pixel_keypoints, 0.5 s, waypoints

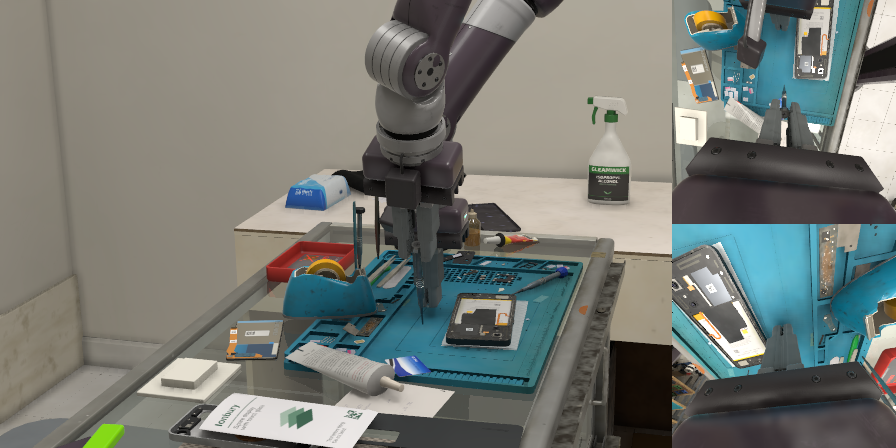R 117 88 1402, 7 93 36, -95 -5 32, 2. L 88 22 1213, 9 81 58, 94 13 -33, 14. Base. Camera 486, -3 -96 -26

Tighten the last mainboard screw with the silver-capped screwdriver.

R593455526603599501581598500 L574389500589530502571527498 B500500500
